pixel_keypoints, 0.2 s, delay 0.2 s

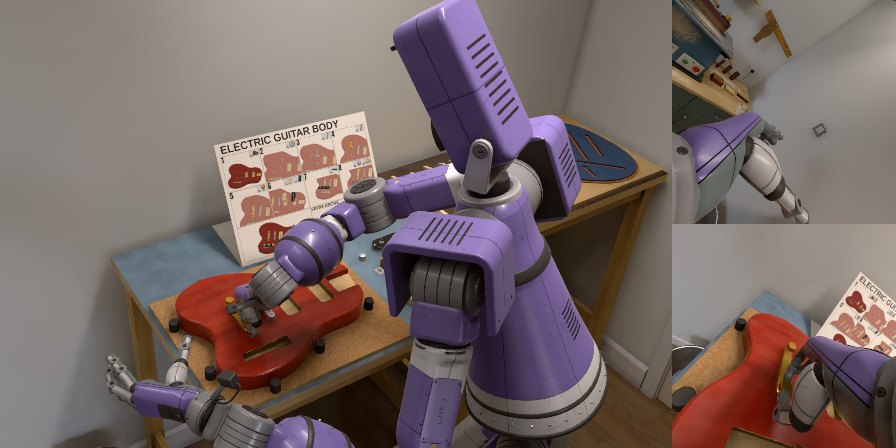R -184 216 1605, -5 81 59, -42 -55 72, 8, tips 17 30 107, 18 62 108, 6 45 63, -10 42 56. L -291 201 1198, -32 -57 76, 95 -24 21, 96, tips 15 12 123, 21 -106 124, 4 -106 125, -13 -107 122. Base. Camera 1181, 5 -81 -58

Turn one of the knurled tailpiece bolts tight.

R410586501418653505404648497t500498500i500501500m500500501r500500500 L325776500 B500500500
